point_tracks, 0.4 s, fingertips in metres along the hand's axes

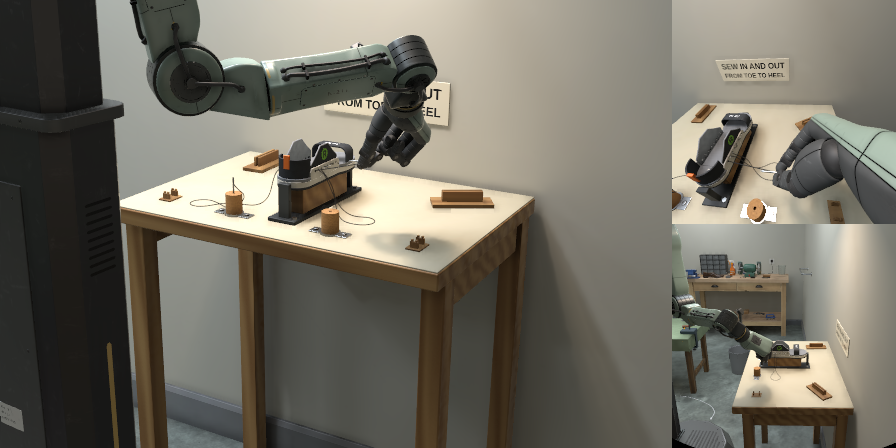R 59 -112 1691, -53 67 52, 64 -8 76, 0, tips 20 46 149, 22 64 150, 8 53 83, -13 49 73. Base. Camera 1380, 1 -95 -33
0: (407.4, 108.3, 1.629)
1: (365.0, 159.0, 1.684)
2: (372.1, 158.6, 1.699)
3 thumb: (0.020, 0.046, 0.149)
4 index: (0.022, 0.064, 0.150)
5 middle: (0.008, 0.053, 0.083)
6 ring: (-0.013, 0.049, 0.073)
base: (0.000, 0.000, 0.000)

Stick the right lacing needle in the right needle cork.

0: (444.9, 93.9, 1.561)
1: (405.4, 152.0, 1.614)
2: (412.8, 151.5, 1.629)
3 thumb: (0.020, 0.052, 0.147)
4 index: (0.023, 0.059, 0.149)
5 middle: (0.008, 0.053, 0.082)
